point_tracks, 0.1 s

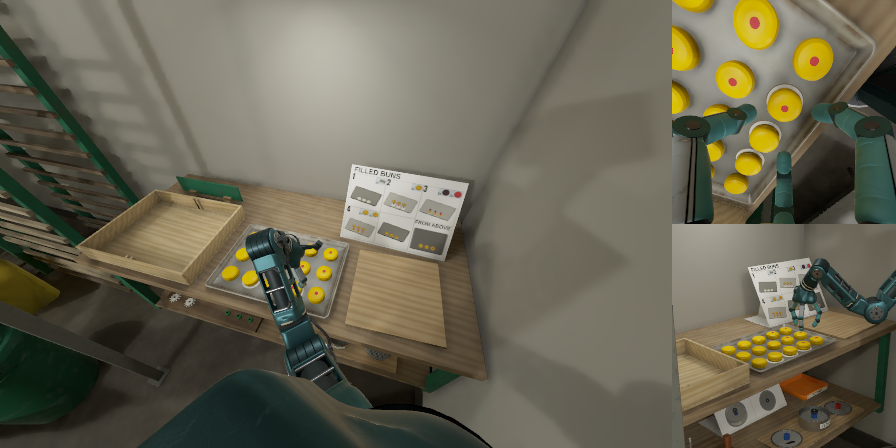R -139 160 708, 0 70 71, -27 68 -68, 67, tips 0 -42 152, 37 21 152, -36 21 152. Base. Head 47 45. Camera 1518, 0 -71 -71
0: (285.1, 250.4, 0.623)
1: (296.5, 262.6, 0.738)
2: (285.2, 285.8, 0.679)
3: (0.000, -0.042, 0.152)
4: (0.037, 0.021, 0.152)
5: (-0.036, 0.021, 0.152)
base: (0.000, 0.000, 0.000)
head: (0.828, 0.787)

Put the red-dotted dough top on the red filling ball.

0: (292.4, 241.1, 0.606)
1: (303.0, 255.1, 0.721)
2: (291.8, 278.3, 0.661)
